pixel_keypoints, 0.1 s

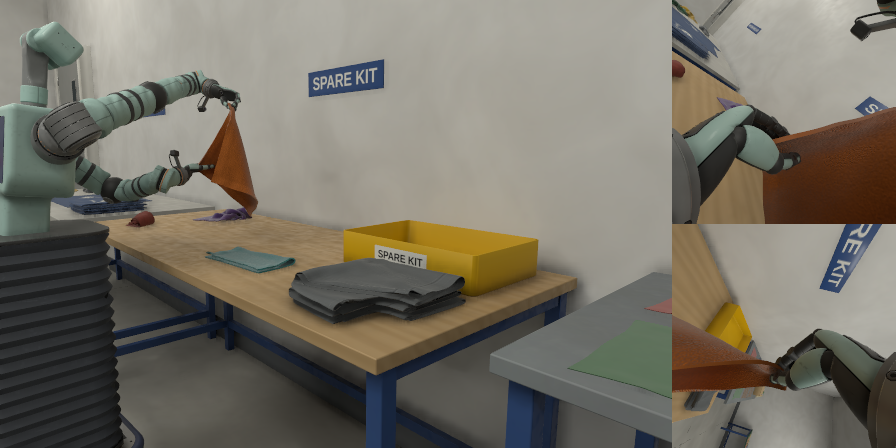R -343 -389 1631, 31 67 -67, 95 -20 25, 0, tips 13 32 105, 19 42 106, 3 37 105. L -434 -200 1697, 90 -19 40, 43 14 -89, 16, tips 13 -26 104, 17 -54 105, 4 -55 105. Base. Camera 349, 0 -99 -16

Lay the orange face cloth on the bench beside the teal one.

R391299500t504531484i496478488m501492494 L340420500376413497374412503t500505500i500496500m500496500
